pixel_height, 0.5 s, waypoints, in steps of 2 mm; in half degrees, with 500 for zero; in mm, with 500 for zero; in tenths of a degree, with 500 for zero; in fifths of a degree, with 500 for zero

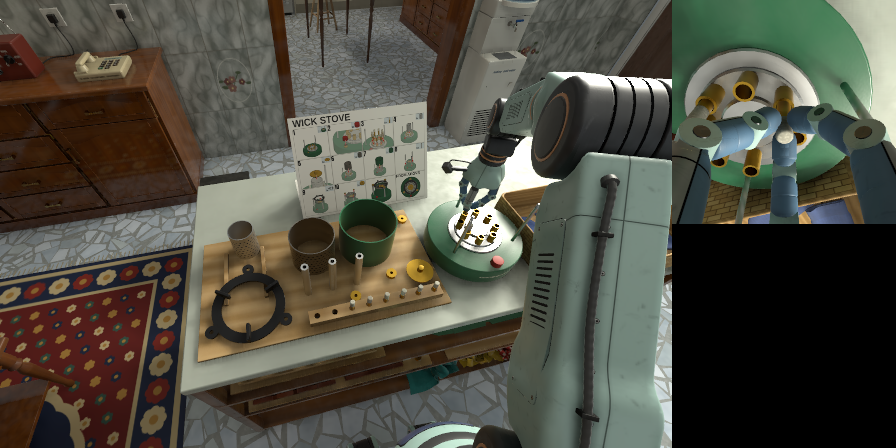R 359 582 558, 0 100 -1, 61 1 79, 7, tips 0 -11 146, 10 6 146, -10 6 146. Base. Head -12 50. Camera 1534, 0 77 64, 100 0 0

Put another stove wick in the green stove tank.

R466207470500500500493t500508496i490494494m510494494 B500500500
